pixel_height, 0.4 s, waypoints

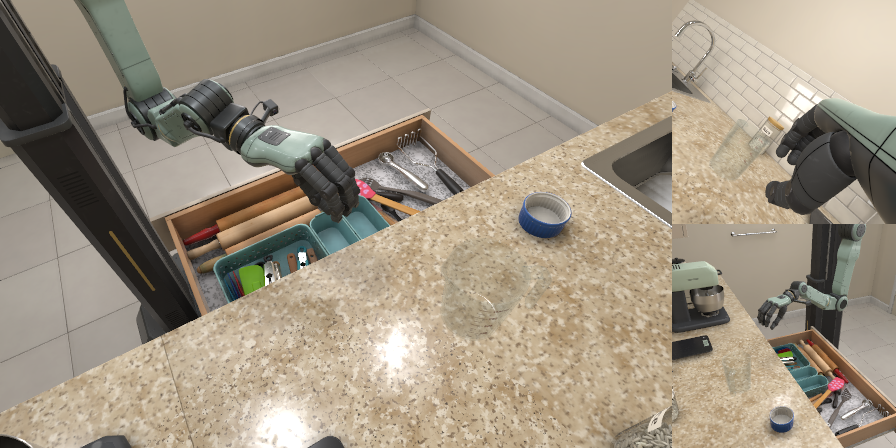R -20 486 449, 50 78 -37, 65 -62 -44, 35, tips 19 29 149, 27 83 150, 5 84 150, -16 84 145. Camera 835, -3 77 64, 100 5 0

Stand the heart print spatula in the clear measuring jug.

R356188312471458510501t500500500i500501500m500500500r500501500
